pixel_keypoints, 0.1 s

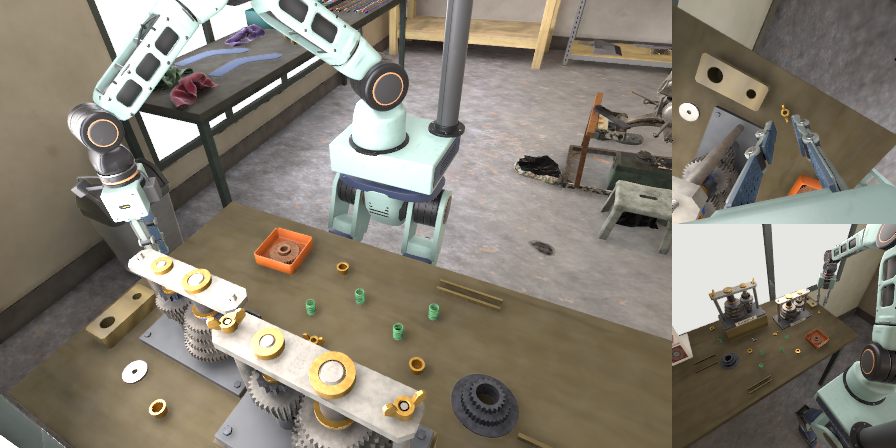R -365 58 838, 8 76 64, -25 -61 75, 30. Base. Camera 649, -7 -76 -64

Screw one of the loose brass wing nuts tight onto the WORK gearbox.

R303478514324558513325535512 B500500500
